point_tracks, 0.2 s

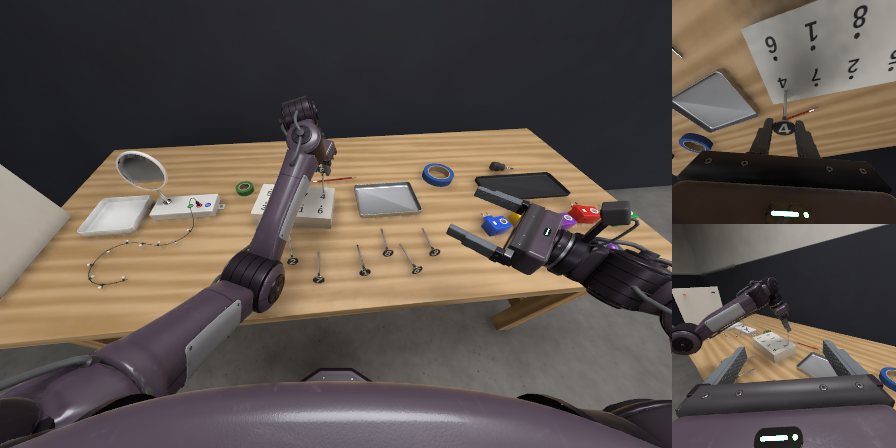R 244 -23 409, -74 -48 48, 67 -61 43, 110. L -43 -166 678, 17 32 93, -91 -32 28, 31. Camera 569, 0 -63 -78
0: (546.7, 244.8, 0.352)
1: (452.8, 232.5, 0.382)
2: (482.5, 191.0, 0.437)
10: (310.0, 142.2, 0.567)
11: (313.5, 166.2, 0.685)
12: (328.3, 170.5, 0.671)

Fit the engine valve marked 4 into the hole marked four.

0: (546.8, 244.8, 0.352)
1: (452.8, 232.6, 0.381)
2: (482.6, 191.0, 0.437)
10: (310.7, 145.9, 0.574)
11: (318.4, 170.3, 0.688)
12: (324.2, 172.0, 0.683)
